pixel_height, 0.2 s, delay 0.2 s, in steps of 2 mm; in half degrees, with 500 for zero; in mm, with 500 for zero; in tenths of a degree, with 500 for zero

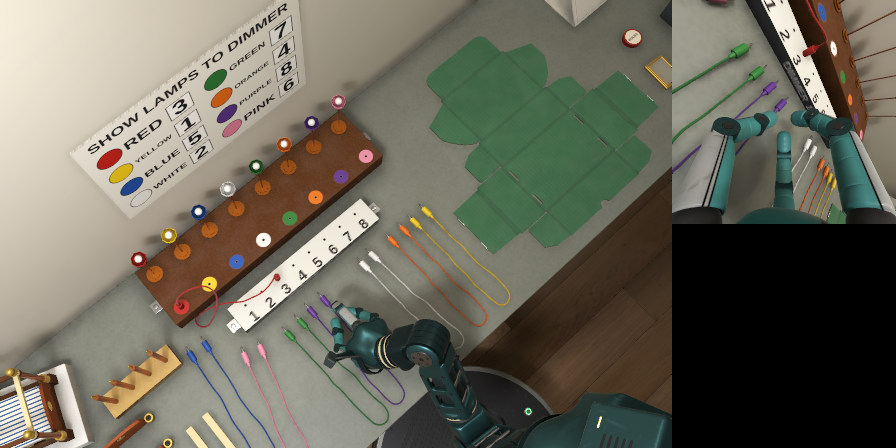R 4 1373 238, -49 64 58, 45 -39 80, 20, tips 0 -18 153, 16 9 152, -16 9 152. Base. Camera 2211, 0 96 30, 100 0 0

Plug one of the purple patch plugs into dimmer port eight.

R340315417500500500501t500499500i499500499m500500500
